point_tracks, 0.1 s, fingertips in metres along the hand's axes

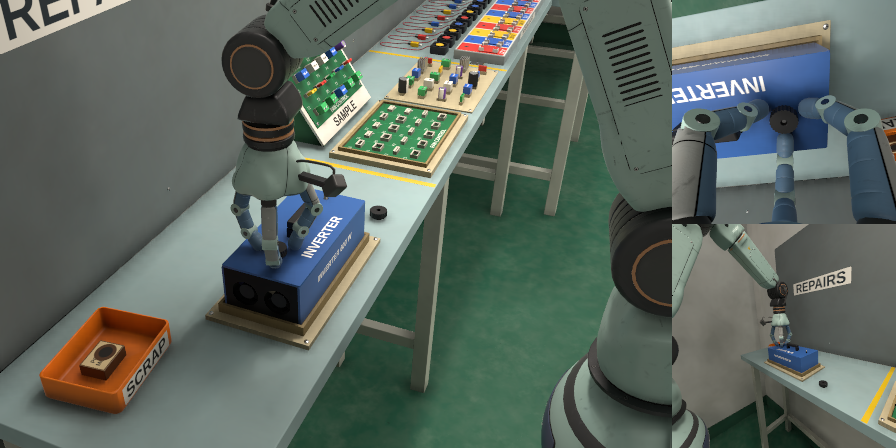R -77 28 905, 1 84 54, -88 26 -40, 34, tips 0 -25 146, 22 11 146, -21 13 146. Base. Camera 613, 0 -84 -54
0: (269.8, 161.6, 0.840)
1: (294.0, 239.2, 0.915)
2: (255.5, 250.8, 0.894)
3 thumb: (0.000, -0.025, 0.146)
4 index: (0.022, 0.011, 0.146)
5 middle: (-0.021, 0.013, 0.146)
base: (0.000, 0.000, 0.000)

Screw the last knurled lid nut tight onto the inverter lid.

0: (269.5, 157.1, 0.836)
1: (295.0, 235.0, 0.913)
2: (254.0, 247.2, 0.890)
3 thumb: (0.000, -0.027, 0.147)
4 index: (0.024, 0.013, 0.147)
5 middle: (-0.023, 0.014, 0.147)
